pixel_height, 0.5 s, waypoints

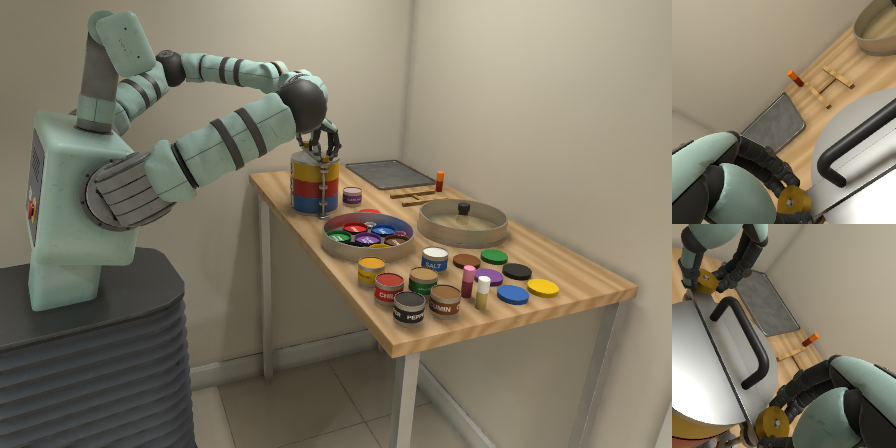R -20 335 1250, 0 100 0, 74 0 67, 20, tips 11 24 104, 19 57 105, 5 55 104. L -72 334 1399, -1 100 0, -85 -1 -52, 21, tips 13 -23 104, 20 -55 105, 5 -57 105. Base. Camera 503, 1 38 92, 100 -3 0

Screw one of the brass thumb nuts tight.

R323156167501605499487t504507498i499496499m500498499 L306141169500602500486t499491498i500503499m500505499 B500500500
